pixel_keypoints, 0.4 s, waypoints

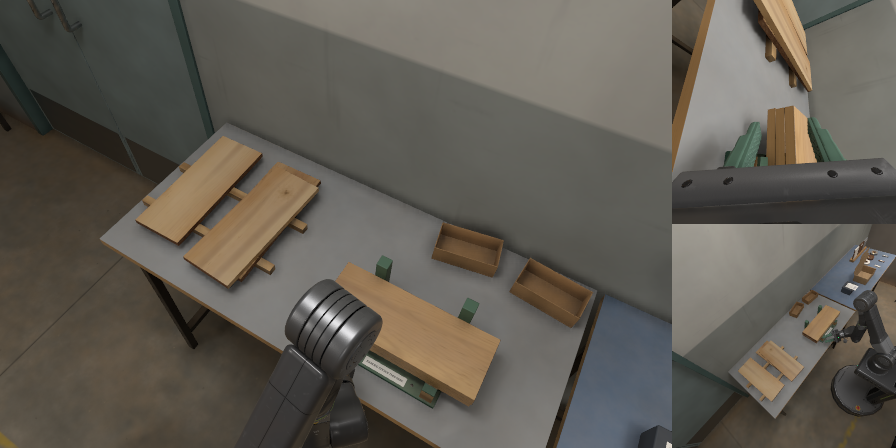R -31 254 1102, -23 -55 80, 16 -83 -53, 54. Base. Camera 1148, 0 -59 -80

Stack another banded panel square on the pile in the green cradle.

R426695554428650550427618547 B500500500
